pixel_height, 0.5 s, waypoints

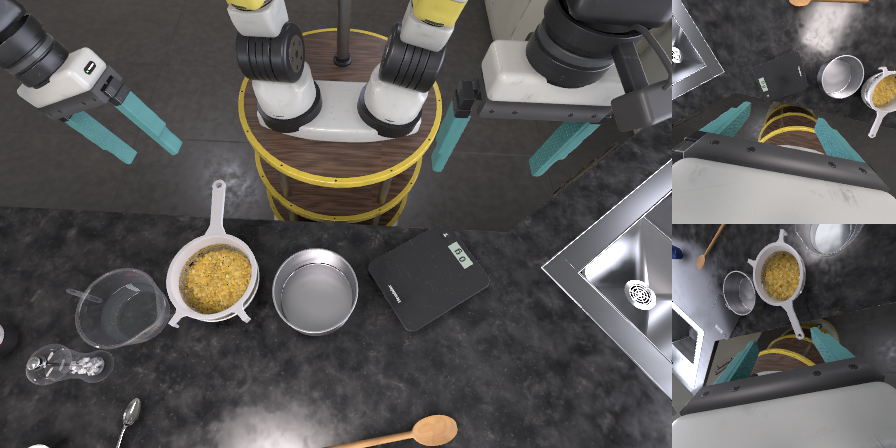R -281 428 318, 39 91 -12, -91 41 11, 90. L 191 339 239, 0 100 0, -100 0 5, 110. Camera 727, 1 91 41, 100 -1 0

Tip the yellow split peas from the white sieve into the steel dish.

R154164232490507462490 L510157400500500500500
